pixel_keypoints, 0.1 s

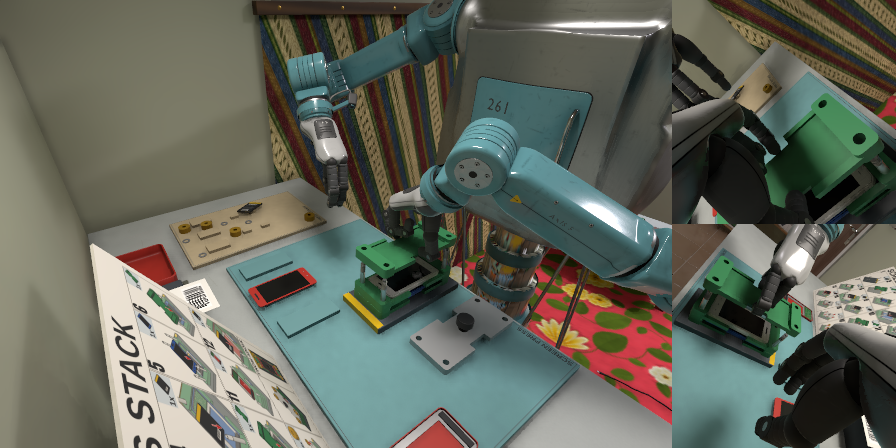R -6 -57 664, 0 85 53, 26 51 -82, 36, tips 15 22 124, 21 72 125, 4 72 125. L 119 41 582, 0 85 52, 57 43 -70, 28, tips 17 -18 107, 16 -77 108, 6 -44 64. Base. Camera 443, 0 -86 -52

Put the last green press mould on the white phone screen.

R495360500492446497500463504t500500500i500500500m500500500 L579439497578545508564530490t500489497i502511496m500500500
